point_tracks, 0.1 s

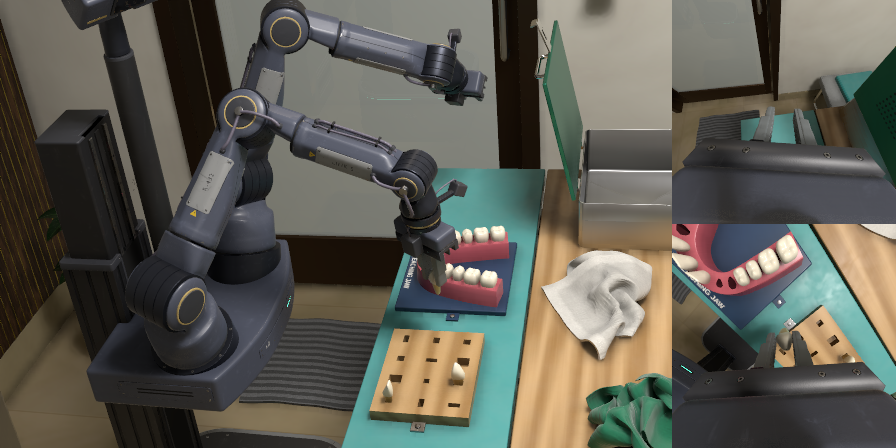R 178 93 1845, 21 78 58, 65 33 -69, 23. L 295 -281 2215, 42 15 89, 88 15 -44, 27. Base. Camera 1195, -12 -84 -52
0: (422.3, 222.2, 1.775)
1: (424.8, 269.8, 1.859)
2: (441.6, 278.5, 1.830)
10: (452.9, 78.6, 2.108)
11: (480.7, 94.7, 2.205)
12: (460.4, 92.8, 2.225)
base: (0.000, 0.000, 0.000)

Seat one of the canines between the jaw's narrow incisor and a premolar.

0: (423.3, 218.4, 1.783)
1: (425.1, 266.0, 1.867)
2: (442.5, 272.1, 1.844)
10: (452.9, 78.6, 2.108)
11: (480.7, 94.7, 2.205)
12: (460.4, 92.8, 2.226)
